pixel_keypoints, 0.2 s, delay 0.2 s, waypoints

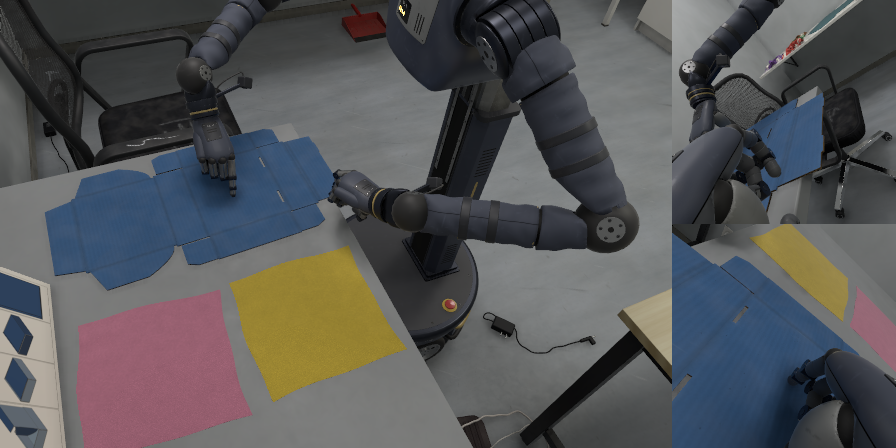R -246 -109 1135, -6 65 76, 42 71 -57, 72, tips 14 -15 121, 14 101 125, 6 43 74, -10 40 66, -21 39 60. L 21 -48 1090, -33 33 88, 59 80 -8, 22, tips 16 -21 106, 17 -72 108, 6 -44 74, -10 -40 66, -21 -39 59. Base. Camera 1633, 6 -64 -77

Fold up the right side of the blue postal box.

R397359516396402513408439518t501503502i504492502m500501500r500500501l500501500 L529431500514479500502452500t500500500i499500500m500499500r500500500l500500500 B500500500
